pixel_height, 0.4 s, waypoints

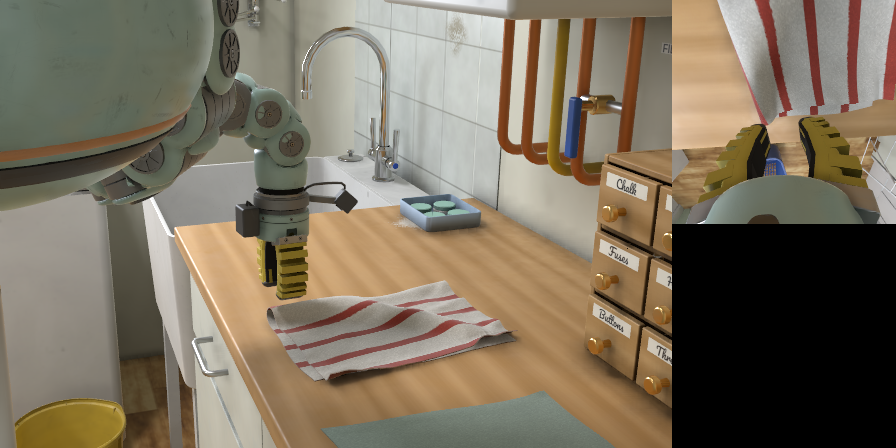R -68 401 1000, -1 100 -4, 42 -3 -91, 34. Camera 470, 0 31 95, 100 0 0

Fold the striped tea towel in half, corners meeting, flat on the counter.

R282293043504491499506
